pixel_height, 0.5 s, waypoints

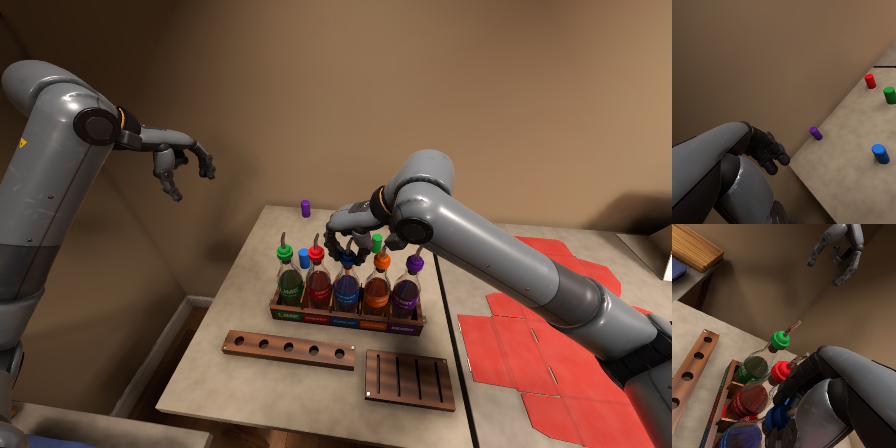R 21 385 346, -2 100 1, -88 -2 48, 24, tips 15 24 124, 25 63 125, 6 65 124, -14 43 57. L -290 281 448, 2 100 6, -37 7 -93, 64, tips 16 -6 123, 27 -87 125, 6 -87 125, -13 -40 66. Base. Head 8 41. Camera 601, 0 66 75, 100 0 0

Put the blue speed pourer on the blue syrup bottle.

R345259202500500500484t506540483i498480492m500481492r500500499 L191182318t500500500i500500500m500500500r500500500 B500500500 E501500
